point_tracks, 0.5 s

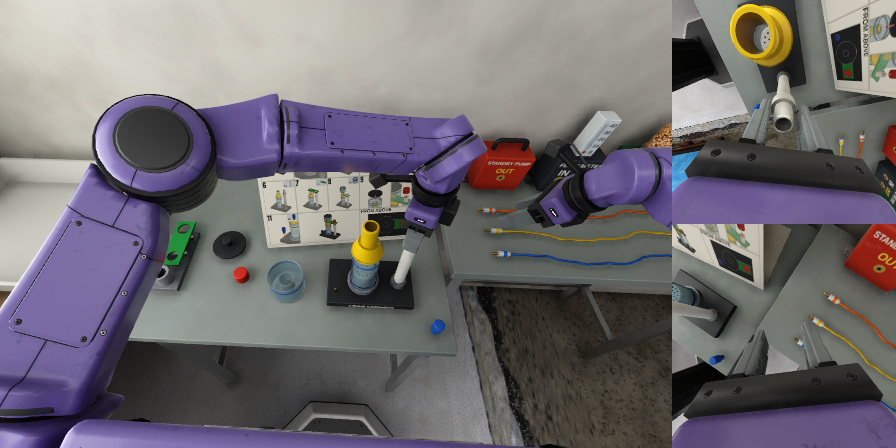R 370 -20 618, -29 23 93, 76 -53 37, 48. L 151 24 569, 0 60 80, 46 -71 53, 38. Base. Head 3 53. Camera 689, 0 -60 -80
0: (573.9, 195.1, 0.506)
1: (504.7, 222.0, 0.605)
2: (522.6, 205.0, 0.630)
10: (430.3, 193.0, 0.472)
11: (419.1, 224.7, 0.584)
12: (409.2, 247.3, 0.553)
base: (0.000, 0.000, 0.000)
head: (0.052, 0.933)

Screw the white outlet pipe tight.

0: (573.8, 195.1, 0.506)
1: (504.7, 222.0, 0.605)
2: (522.5, 205.0, 0.630)
10: (431.0, 192.9, 0.471)
11: (407.7, 223.7, 0.584)
12: (422.2, 247.8, 0.552)
